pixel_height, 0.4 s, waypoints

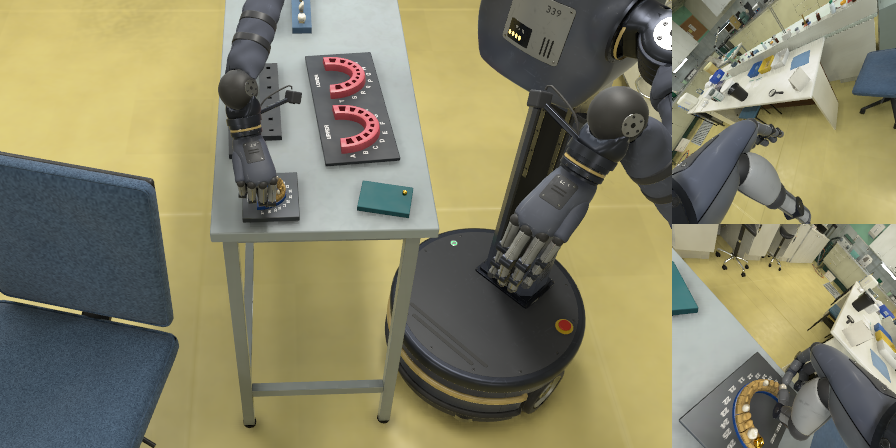R -103 1141 1063, 0 100 1, 32 1 -95, 0, tips 17 35 106, 19 56 108, 6 43 70, -10 41 63, -21 40 57. L 287 844 701, 0 100 0, 73 0 69, 96, tips 15 12 123, 21 -106 124, 4 -106 125, -13 -107 122, -28 -104 102. Base. Camera 1178, 2 75 66, 100 -3 0

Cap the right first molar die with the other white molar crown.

R264200035500500500501t500501499i500499500m500500500r500500499l500500500 L523250334 B500500500
